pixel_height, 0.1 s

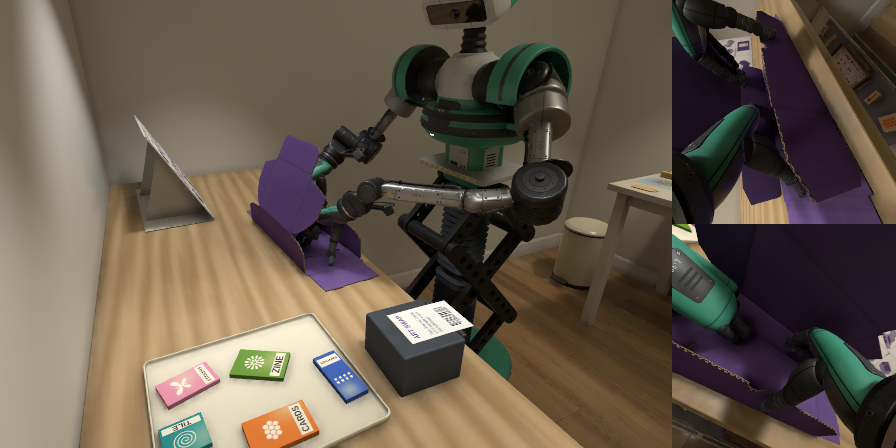R -81 401 1044, -16 98 -10, -85 -19 -49, 94, tips 18 -9 124, 21 100 126, 4 99 125, -12 100 122, -27 96 106. L -48 461 896, -39 88 -28, 62 3 -78, 96, tips 16 16 120, 24 -108 123, 6 -107 125, -10 -40 66, -21 -39 59. Base. Camera 475, 0 39 92, 100 -1 0

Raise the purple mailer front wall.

R306203088496500508502t501488495i500506498m500507500r500507499l499507496 L316254006498501497497t499497502i507501500m500500500r500500500l501500499 B500500500
